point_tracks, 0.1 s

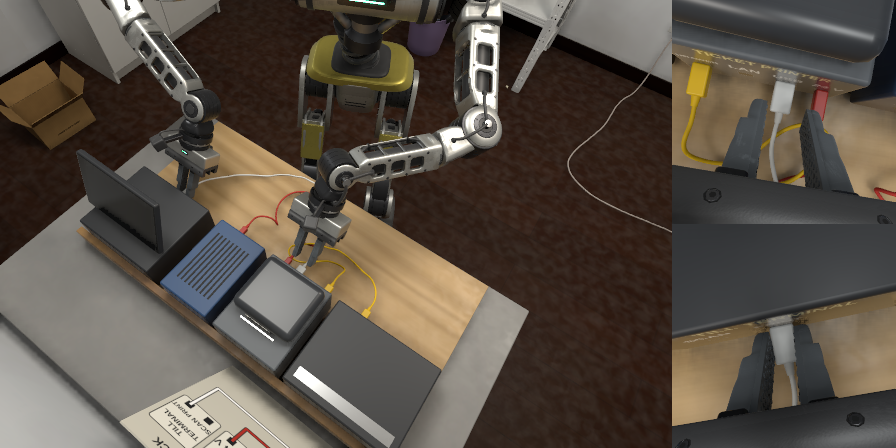R -345 -77 981, -34 78 53, -82 -52 25, 17. L -64 64 879, -33 78 54, -82 -52 25, 27. Base. Camera 889, 5 -49 -87
0: (193.3, 143.4, 0.918)
1: (190.7, 193.4, 0.977)
2: (179.0, 185.4, 0.986)
10: (322.1, 207.8, 0.814)
11: (295.0, 248.1, 0.885)
12: (313.1, 260.3, 0.873)
base: (0.000, 0.000, 0.000)

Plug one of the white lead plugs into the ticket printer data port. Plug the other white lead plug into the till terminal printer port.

0: (190.2, 148.0, 0.918)
1: (184.6, 196.1, 0.977)
2: (178.3, 191.7, 0.982)
10: (321.7, 208.8, 0.814)
11: (294.7, 249.0, 0.885)
12: (312.8, 261.2, 0.873)
